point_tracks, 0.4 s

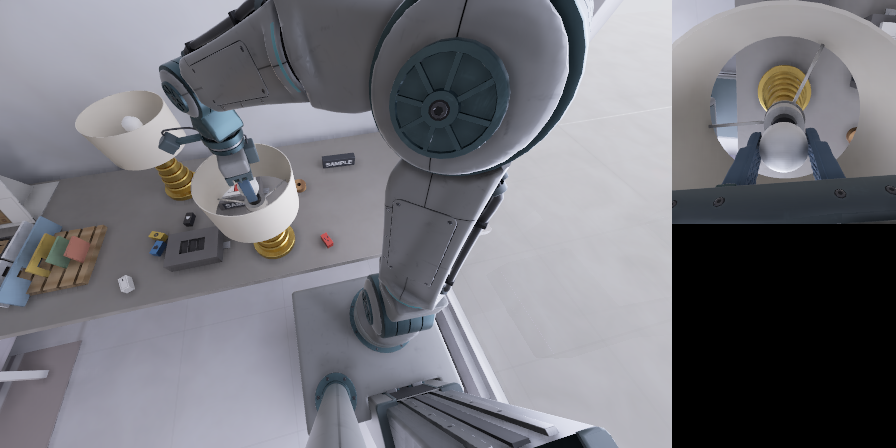R -199 -82 512, 0 52 85, -38 -79 49, 43. Base. Head -12 59. Camera 657, 0 -52 -85
0: (226.5, 143.9, 0.410)
1: (250.8, 197.4, 0.497)
2: (245.6, 177.6, 0.528)
base: (0.000, 0.000, 0.000)
head: (-0.216, 1.024)

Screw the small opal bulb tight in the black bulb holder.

0: (226.2, 144.4, 0.411)
1: (251.3, 199.5, 0.495)
2: (245.4, 176.3, 0.531)
head: (-0.218, 1.021)
